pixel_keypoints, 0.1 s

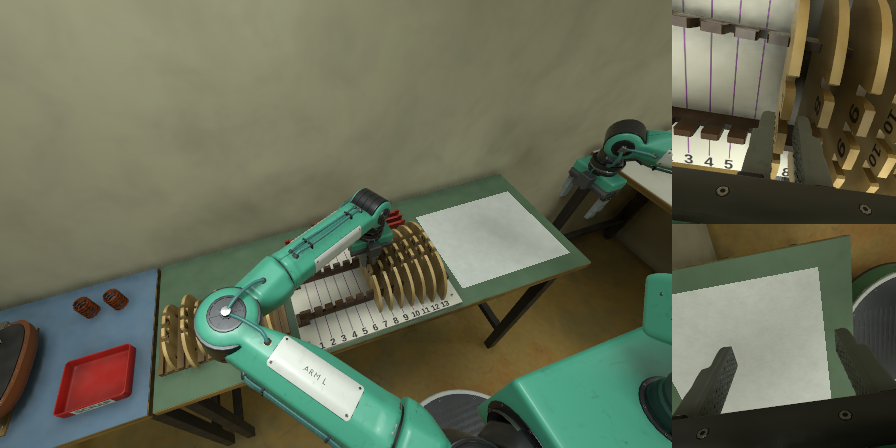R 677 -59 882, 5 65 76, 30 71 -64, 82. L 88 100 860, 6 65 75, 95 -27 16, 16. Base. Camera 1646, -5 -65 -76

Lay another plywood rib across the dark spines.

R763417500 L530494451536535456523542456 B500500500
